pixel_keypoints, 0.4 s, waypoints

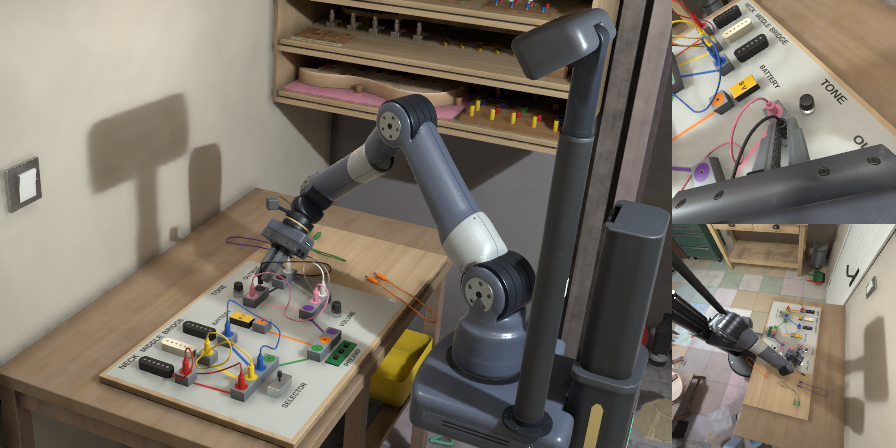R -159 112 1998, -54 83 -16, -70 -34 63, 11. Base. Camera 1035, 5 -90 -43

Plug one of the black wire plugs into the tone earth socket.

R457511501431580503425575499 B500500500
